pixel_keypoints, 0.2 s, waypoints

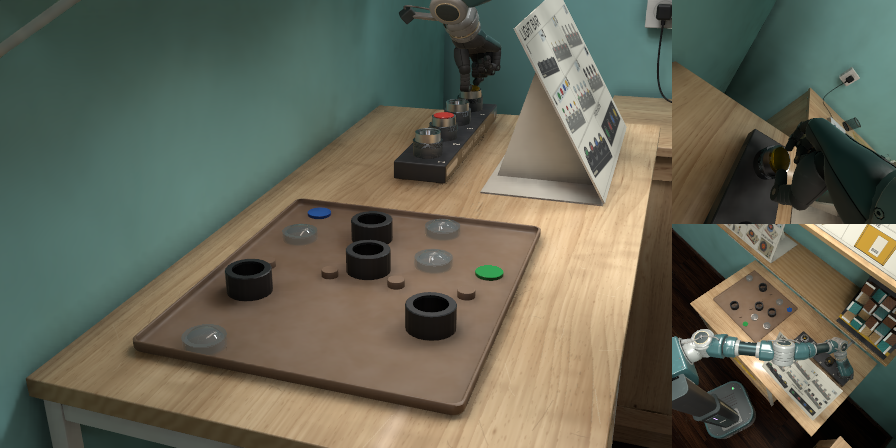R 273 -264 1676, 13 93 35, 49 -37 79, 16, tips 16 25 107, 17 69 107, 6 44 68, -10 41 60, -22 40 54. Base. Camera 494, -3 -92 -39

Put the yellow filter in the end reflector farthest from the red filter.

R631209500632303502638298499t500502500i500498500m500500500r500500500l500500500 B500500500
